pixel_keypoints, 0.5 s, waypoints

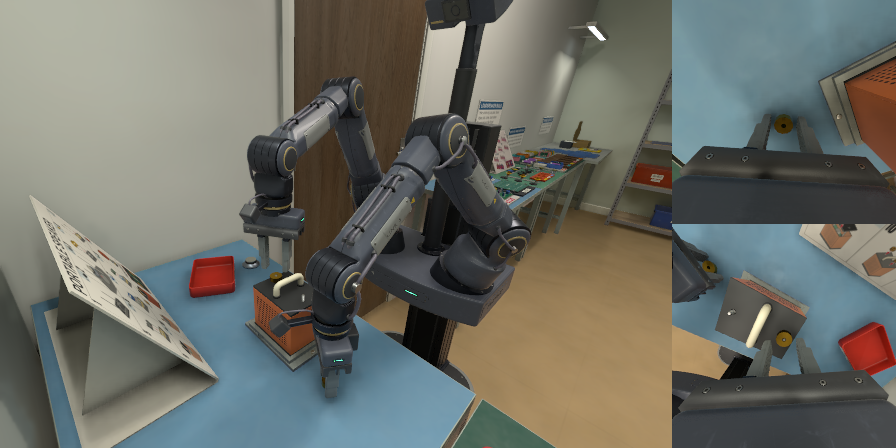R -125 82 652, -5 91 40, -98 -13 17, 35. L -14 282 569, -5 92 40, -21 -40 89, 36. Base. Camera 499, 6 -92 -40

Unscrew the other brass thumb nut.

R438497519452577517427571517 L495653499489711498495750498 B500500500
